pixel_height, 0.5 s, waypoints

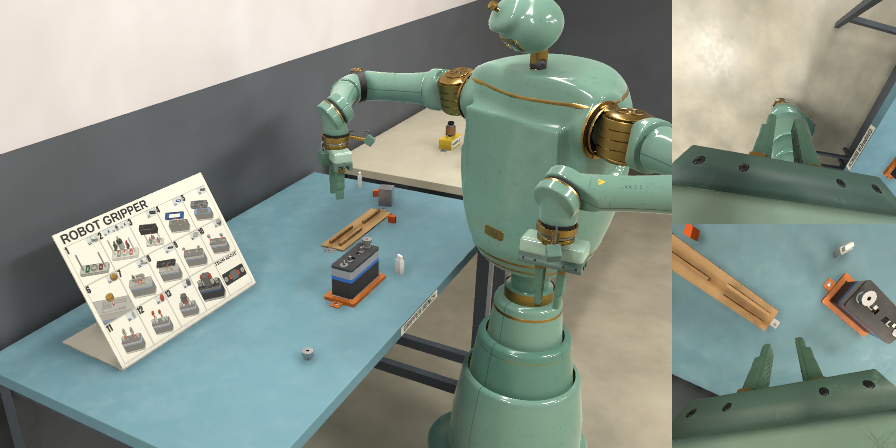R -9 664 1677, 0 100 1, 32 1 -95, 32. L 374 659 1116, -1 100 0, -85 0 53, 23. Base. Camera 845, -1 41 91, 100 2 0

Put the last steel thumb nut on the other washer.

L547298187 B507518442
